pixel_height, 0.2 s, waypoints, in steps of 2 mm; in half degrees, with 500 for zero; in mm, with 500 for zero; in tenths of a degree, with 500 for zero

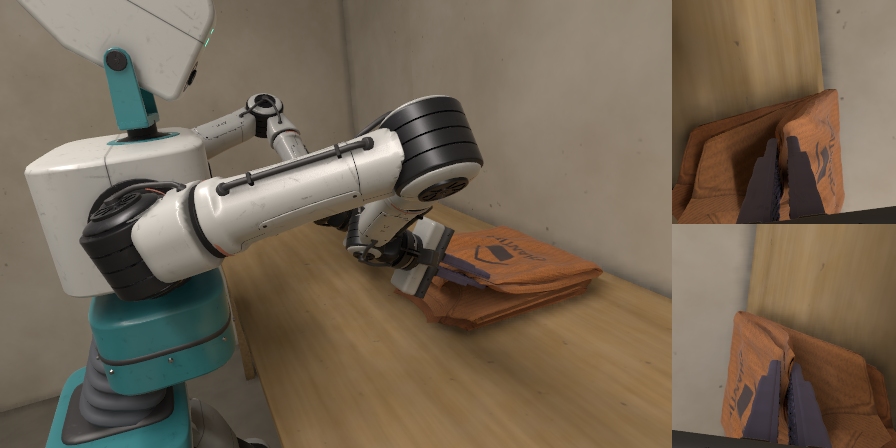R 226 393 758, 79 53 32, -49 85 -20, 8. L 145 393 958, 79 53 31, 49 -85 20, 8. Base. Camera 1284, -3 32 95, 99 10 0

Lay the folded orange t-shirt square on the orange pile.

R474288437500500500497 L413251437500500499497
